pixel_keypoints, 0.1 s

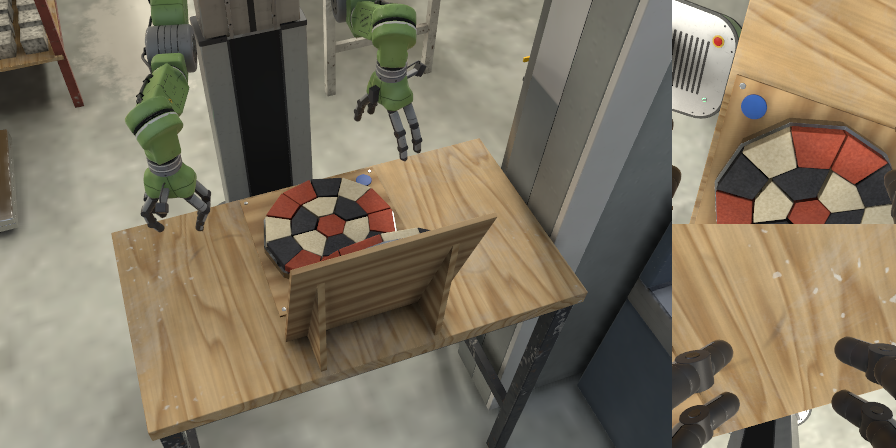R -306 -10 1355, 0 64 77, -100 2 -1, 60, tips 18 -38 147, 18 38 146, -18 38 146, -18 -37 147. L 106 -194 1439, 0 64 77, 61 61 -51, 126, tips 18 74 146, 18 -74 146, -18 -74 146, -18 74 147. Base. Camera 1161, 0 -64 -77

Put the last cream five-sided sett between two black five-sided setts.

done
